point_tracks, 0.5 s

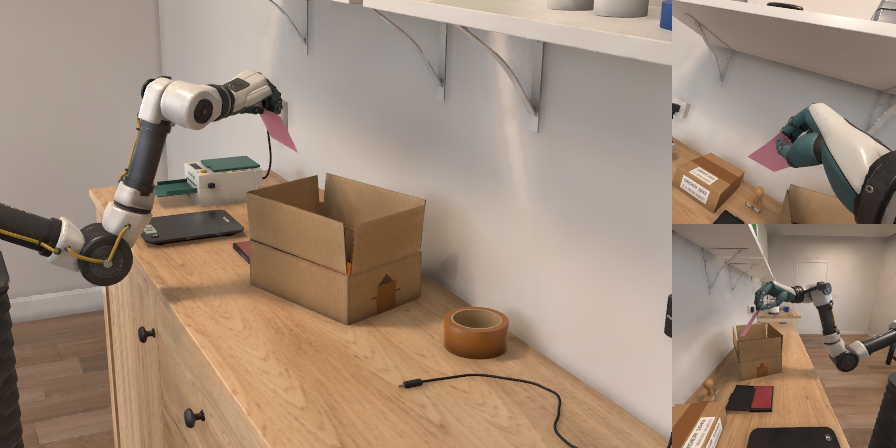R -145 -222 1841, 31 38 87, 56 -81 15, 0, tips 16 46 122, 20 56 125, 4 55 125, -13 52 122, -27 54 109. Camera 1517, 0 -95 -31
0: (234.4, 75.8, 1.736)
1: (256.6, 111.8, 1.839)
2: (262.6, 103.6, 1.842)
3: (0.016, 0.046, 0.122)
4: (0.020, 0.056, 0.125)
5: (0.004, 0.055, 0.125)
6: (-0.013, 0.052, 0.122)
7: (-0.027, 0.054, 0.109)

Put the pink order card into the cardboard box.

0: (260.4, 48.9, 1.728)
1: (289.9, 91.2, 1.817)
2: (297.8, 83.9, 1.816)
3: (0.017, 0.056, 0.117)
4: (0.020, 0.048, 0.121)
5: (0.005, 0.050, 0.123)
6: (-0.013, 0.053, 0.122)
